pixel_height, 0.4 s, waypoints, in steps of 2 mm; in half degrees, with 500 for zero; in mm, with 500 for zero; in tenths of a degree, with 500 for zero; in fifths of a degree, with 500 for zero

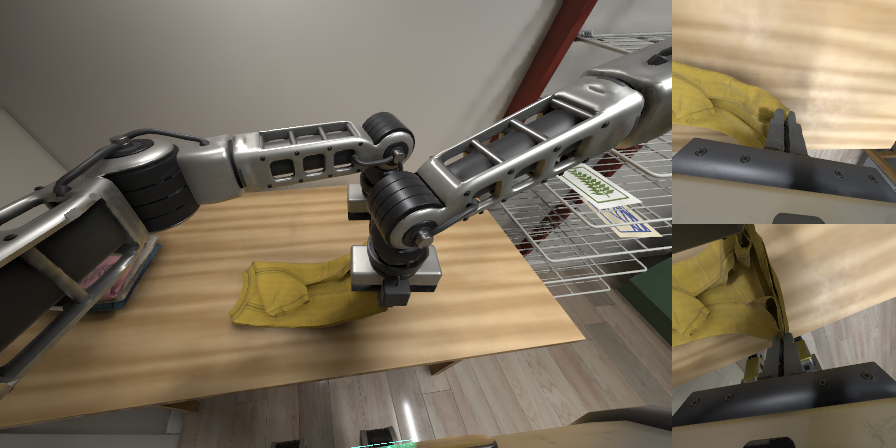R 83 380 169, 7 100 0, 100 -7 -5, 3. L 83 380 301, 7 100 0, 100 -7 -5, 4. Base. Head -6 49. Camera 1345, 0 75 66, 100 0 0

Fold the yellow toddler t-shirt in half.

R397296487500500496501 L386233487500500497501 E501500
